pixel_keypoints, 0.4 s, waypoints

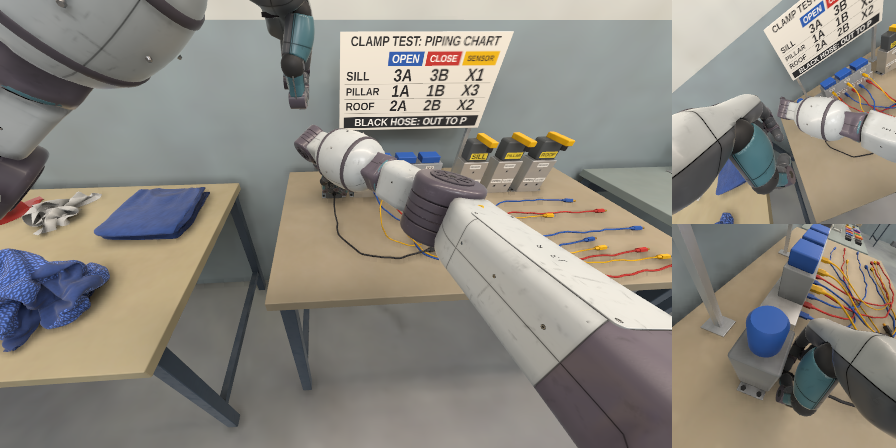R -5 -117 914, -21 58 79, 98 12 17, 0, tips 23 42 134, 27 69 137, 9 56 79. L -58 -196 390, 0 77 64, 7 64 -76, 13, tips 24 -34 133, 26 -81 135, 8 -55 93. Base. Head -4 40. Camera 530, 0 -77 -64

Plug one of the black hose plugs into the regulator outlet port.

R504417505495451504499452504t504519490i504480487m500500500 L456178505464327509465320499t500501500i500501500m500500500 B500500500
